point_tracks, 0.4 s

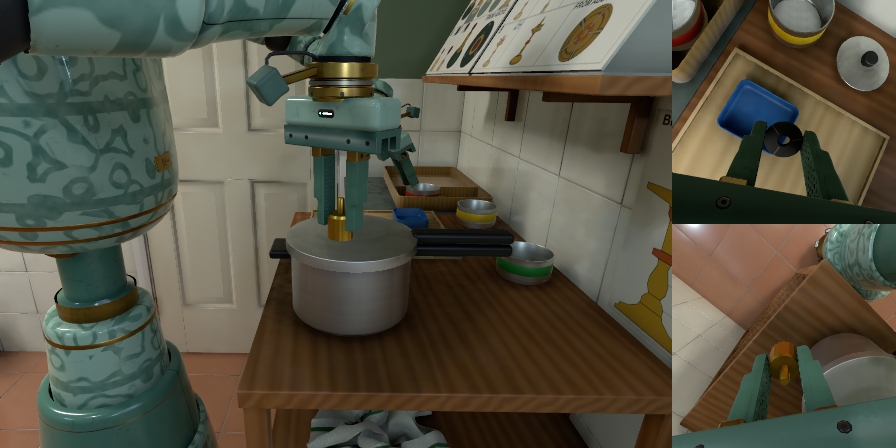R 4 -9 445, 0 95 32, -81 -19 55, 26. L 178 -110 1011, 45 80 40, 29 30 -91, 33. Base. Camera 1207, 1 -94 -33
0: (340.0, 96.8, 0.406)
1: (357.0, 218.3, 0.432)
2: (322.1, 210.5, 0.457)
10: (388.6, 133.9, 0.963)
11: (413.2, 179.9, 0.987)
12: (403.4, 175.5, 1.036)
base: (0.000, 0.000, 0.000)

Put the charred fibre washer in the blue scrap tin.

0: (340.1, 96.6, 0.406)
1: (346.8, 216.0, 0.439)
2: (331.5, 212.5, 0.450)
10: (390.4, 158.3, 1.016)
11: (413.4, 201.0, 1.042)
12: (405.2, 196.5, 1.085)
